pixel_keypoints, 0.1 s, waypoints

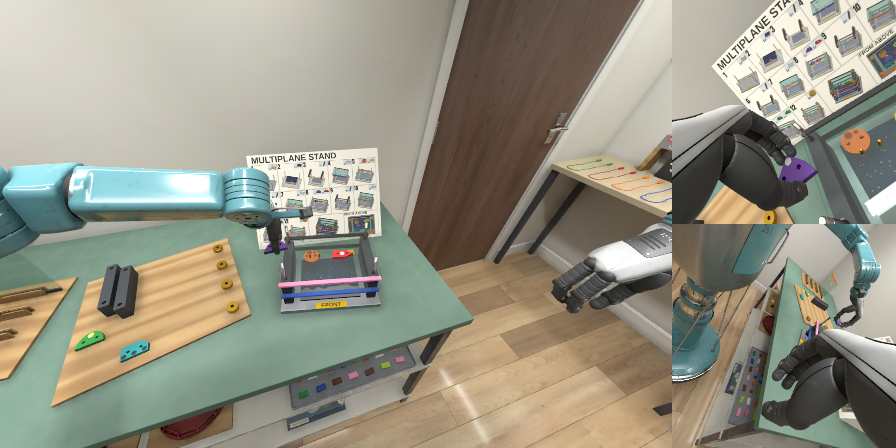R 390 122 364, 0 77 63, -100 -2 3, 26, tips 16 26 125, 24 67 126, 6 68 126. L -144 43 554, 3 77 64, 29 60 -74, 30, tips 15 -21 124, 24 -66 125, 6 -67 125. Base. Head 4 39. Camera 557, 0 -77 -63

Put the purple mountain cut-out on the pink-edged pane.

R811534502762616501729613501t500500500i500501500m501500500 L441461511451531519449516499t501492499i499503499m500503499 B500500500 E504502
